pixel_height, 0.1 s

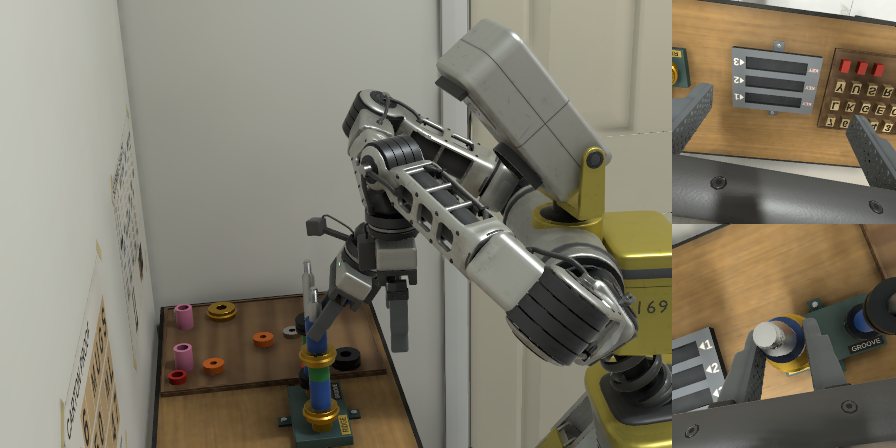R -64 749 1458, -56 83 1, 2 0 100, 31. L 47 623 1221, 0 100 0, 1 0 -100, 110. Base. Camera 945, -2 37 93, 100 5 0

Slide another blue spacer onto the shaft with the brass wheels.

R316325197500500500511 L396319322 B500500500
